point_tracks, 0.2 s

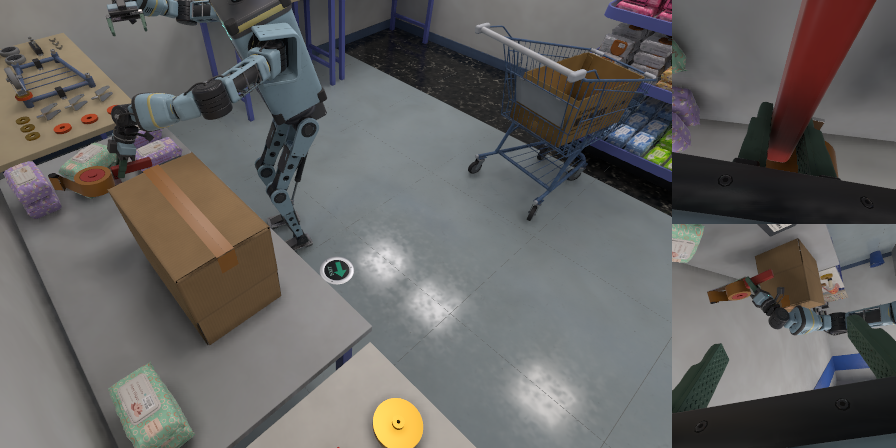R -831 -781 1639, 36 89 -27, 92 -29 27, 110. L -743 -178 1403, -35 82 45, 59 56 -58, 22. Base. Camera 1098, -1 -68 -73
0: (121.8, 6.4, 1.671)
1: (111.0, 31.4, 1.621)
2: (145.2, 26.3, 1.656)
10: (123.3, 139.3, 1.349)
11: (120.9, 174.3, 1.391)
12: (117.5, 168.3, 1.415)
base: (0.000, 0.000, 0.000)

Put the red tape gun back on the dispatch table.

0: (121.9, 6.3, 1.671)
1: (111.1, 31.2, 1.621)
2: (145.3, 26.1, 1.656)
10: (120.5, 150.1, 1.364)
11: (121.8, 183.6, 1.414)
12: (118.7, 181.1, 1.423)
